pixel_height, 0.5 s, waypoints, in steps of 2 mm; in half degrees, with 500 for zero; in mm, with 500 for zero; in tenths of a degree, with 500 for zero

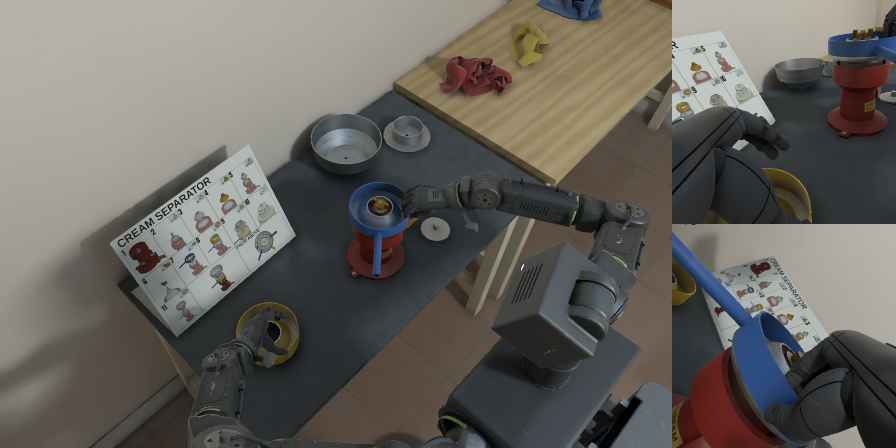R 179 1130 879, -40 89 20, -91 -41 1, 0, tips 13 34 104, 17 45 105, 4 44 104, -10 46 102, -23 53 91. L -121 1171 580, 56 79 24, 17 17 -97, 66, tips 13 0 104, 20 -79 105, 5 -79 105, -8 -34 56, -18 -32 50. Base. Camera 2117, 0 80 60, 100 0 0

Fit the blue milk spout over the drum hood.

R408217487500500501500t500521490i500487494m500495498r500496498l500500500 L280333473500500500499t499499500i500500500m500499500r500500500l500500500 B500500500
